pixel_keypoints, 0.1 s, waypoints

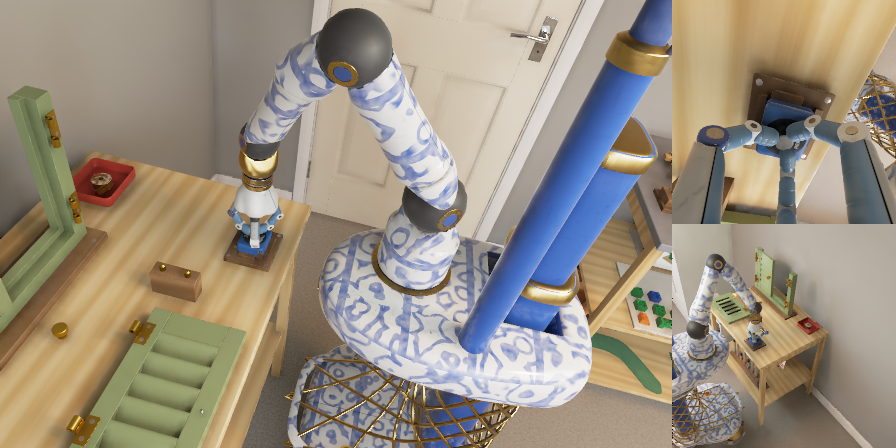R -176 27 1088, -15 72 68, 88 41 -25, 15, tips 0 -15 132, 17 2 132, -10 11 132. Base. Camera 823, 14 -72 -68

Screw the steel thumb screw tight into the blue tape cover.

R422455501415515499423521502t500513491i475503486m510480486 B500499500
